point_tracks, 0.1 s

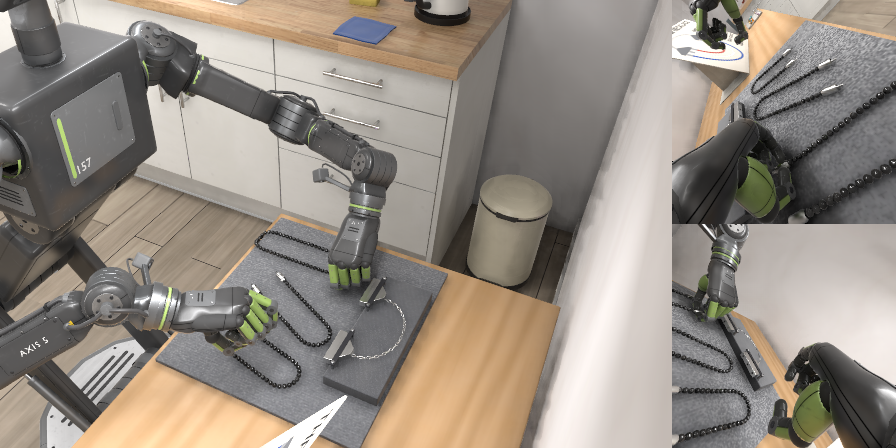R -115 173 929, 51 71 49, 85 -51 -14, 14, tips 17 27 106, 18 68 107, 6 44 75, -10 40 66, -21 39 59. L 22 111 1165, 7 80 60, 44 -56 70, 0, tips 17 -37 105, 19 -56 107, 7 -44 69, -9 -40 61, -21 -40 56. Base. Camera 830, 2 -77 -64
0: (207.9, 287.0, 0.870)
1: (247.7, 345.9, 0.932)
2: (266.9, 334.7, 0.927)
3: (0.017, 0.027, 0.106)
4: (0.018, 0.068, 0.107)
5: (0.006, 0.044, 0.075)
6: (-0.010, 0.040, 0.066)
7: (-0.021, 0.039, 0.059)
10: (342.7, 231.9, 1.094)
11: (349.3, 279.7, 1.172)
12: (344.6, 286.5, 1.158)
13: (0.017, -0.037, 0.105)
14: (0.019, -0.056, 0.107)
15: (0.007, -0.044, 0.069)
16: (-0.009, -0.040, 0.061)
17: (-0.021, -0.040, 0.056)
base: (0.000, 0.000, 0.000)

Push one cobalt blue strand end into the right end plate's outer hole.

0: (208.0, 287.1, 0.870)
1: (247.8, 346.1, 0.932)
2: (267.0, 334.8, 0.927)
3: (0.017, 0.026, 0.106)
7: (-0.020, 0.039, 0.059)
10: (342.8, 233.0, 1.095)
11: (349.5, 280.4, 1.174)
12: (344.7, 287.4, 1.160)
13: (0.019, -0.050, 0.099)
14: (0.022, -0.043, 0.099)
15: (0.007, -0.044, 0.066)
16: (-0.010, -0.040, 0.058)
17: (-0.021, -0.040, 0.054)
